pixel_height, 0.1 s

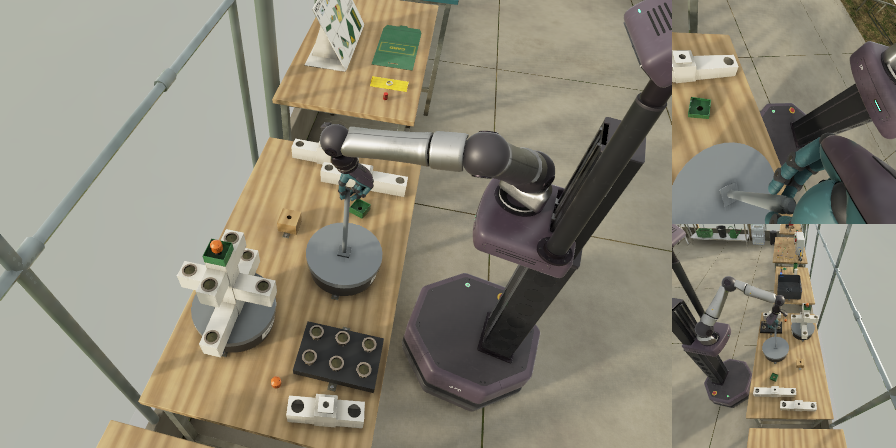R 58 991 908, -26 96 -10, 89 27 35, 14, tips 14 27 124, 24 56 125, 6 56 125, -10 43 56, -22 42 51. Base. Camera 1359, 2 78 63, 100 -2 0

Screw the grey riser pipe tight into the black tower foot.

R348193367500432500516t500496500i501511500m500512500r500498504l500499503 B500500500
